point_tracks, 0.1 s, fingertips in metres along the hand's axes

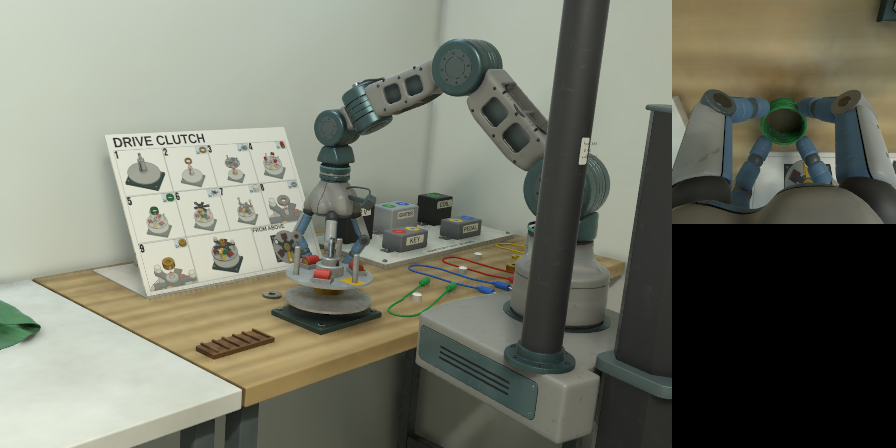R -14 70 1707, -7 97 23, -100 -7 -1, 52, tips 0 -36 157, 36 0 157, 0 36 157, -36 0 157. Base. Camera 1315, 7 -97 -23
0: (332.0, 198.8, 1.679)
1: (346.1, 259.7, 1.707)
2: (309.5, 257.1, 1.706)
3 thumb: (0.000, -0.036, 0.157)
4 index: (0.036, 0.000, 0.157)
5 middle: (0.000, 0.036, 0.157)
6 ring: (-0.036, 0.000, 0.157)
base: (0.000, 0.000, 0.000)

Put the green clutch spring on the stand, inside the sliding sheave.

0: (333.9, 184.3, 1.666)
1: (343.4, 245.5, 1.696)
2: (314.2, 243.1, 1.695)
3 thumb: (0.000, -0.029, 0.154)
4 index: (0.024, 0.000, 0.154)
5 middle: (0.000, 0.024, 0.153)
6 ring: (-0.024, 0.000, 0.153)
